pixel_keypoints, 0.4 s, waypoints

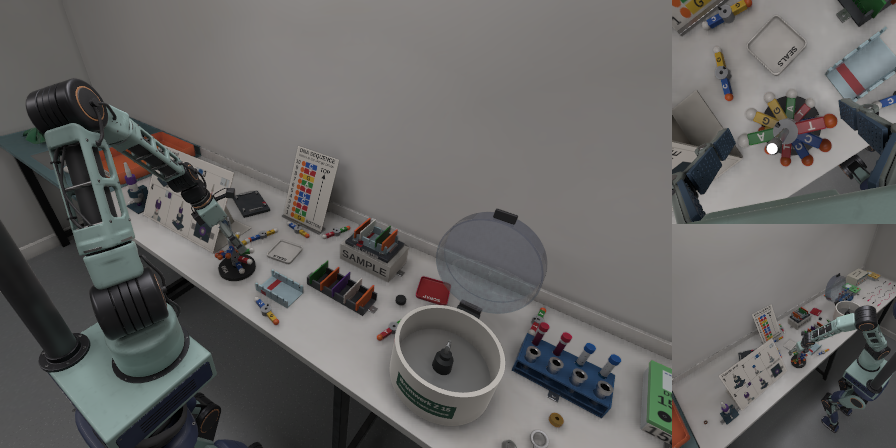R -328 49 1189, 32 62 71, 55 49 -68, 138. Base. Camera 1687, 2 -81 -58

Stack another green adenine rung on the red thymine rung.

R386474501397492503415530497 B500500500
